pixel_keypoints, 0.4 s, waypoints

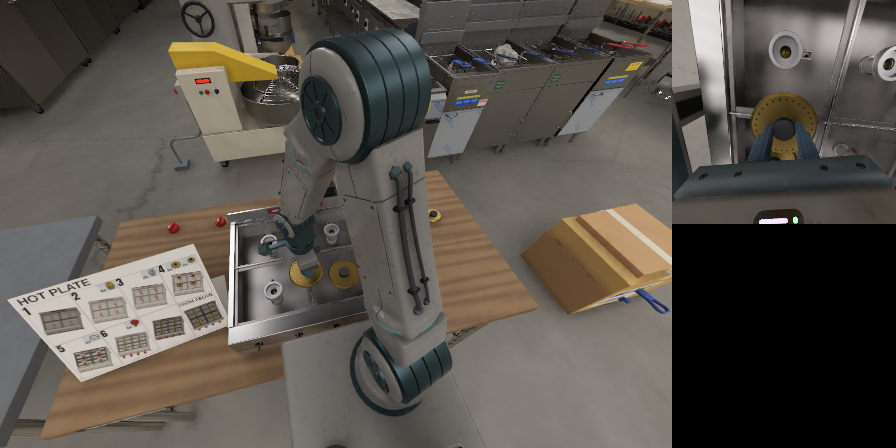R -86 127 725, 1 63 78, -42 -71 57, 31. Base. Head -14 52. Camera 849, 0 -62 -78

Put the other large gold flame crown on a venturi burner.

R424554479436590495433583468 B500500500 E499500
